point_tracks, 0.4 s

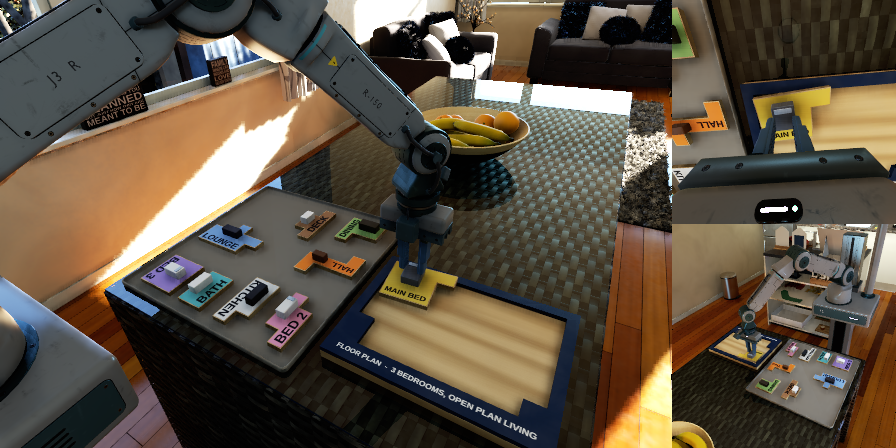R 138 71 721, 5 83 55, 84 26 -47, 24. Base. Camera 532, -6 -83 -55
0: (415.6, 205.2, 0.655)
1: (400.6, 258.8, 0.732)
2: (423.3, 266.2, 0.711)
base: (0.000, 0.000, 0.000)

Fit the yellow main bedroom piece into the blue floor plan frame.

0: (412.7, 206.3, 0.640)
1: (391.6, 256.1, 0.729)
2: (432.3, 266.8, 0.697)
